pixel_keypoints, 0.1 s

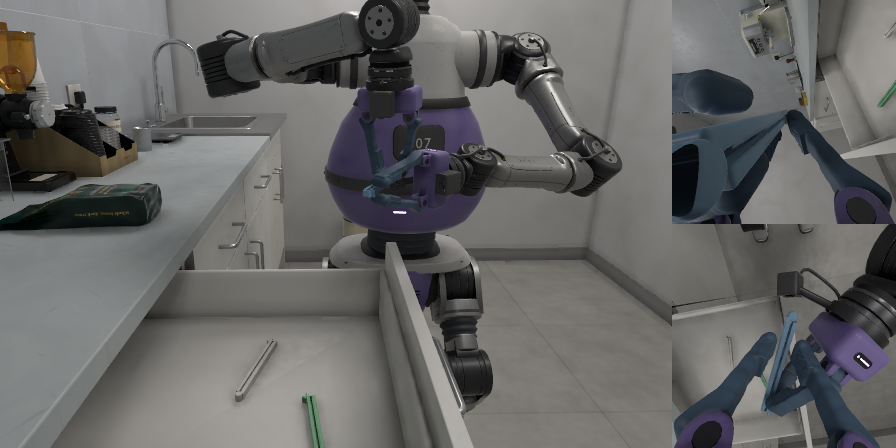R 84 -88 759, 5 92 40, 91 12 -39, 19. L 68 -49 698, -76 20 -62, 0 95 31, 9. Camera 431, 0 -95 -31

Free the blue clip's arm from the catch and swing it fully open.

R547268479535390479560393478 L599429500546457498546436502
